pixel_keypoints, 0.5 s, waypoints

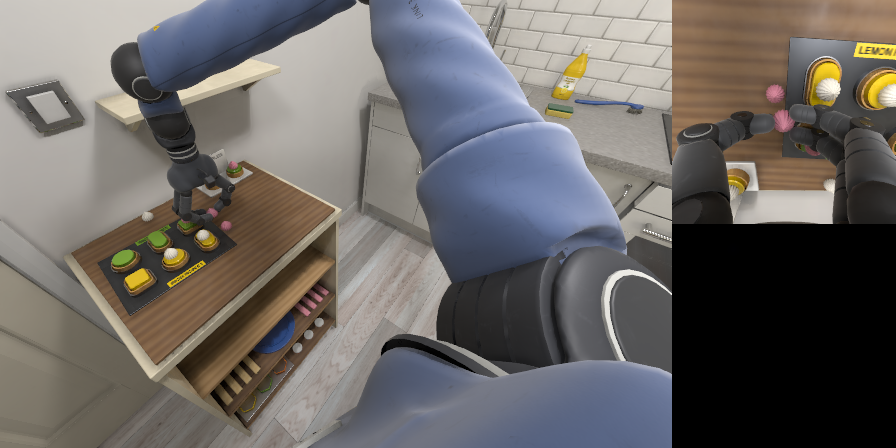R -337 -28 731, 0 69 72, -67 54 -51, 17, tips 0 -22 159, 15 15 160, -15 18 161. Base. Camera 564, 0 -70 -71

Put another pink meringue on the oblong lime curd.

R304447430333499434324505443t500504498i500498499m500495498 B500500500
